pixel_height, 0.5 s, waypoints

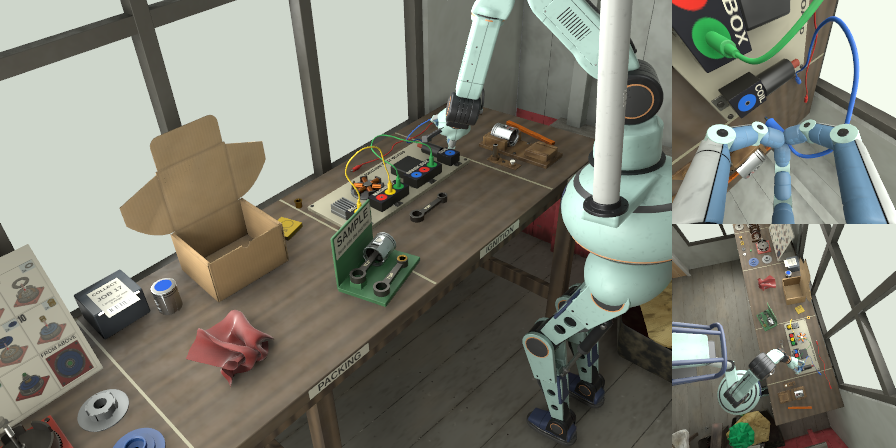R 238 829 1573, -2 63 78, 6 -77 63, 2, tips 0 -8 130, 8 3 132, -10 3 132. Base. Camera 947, -6 58 81, 99 11 0

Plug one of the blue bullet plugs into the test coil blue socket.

R448137094499501496498t500500500i493498496m507499496 B500500500
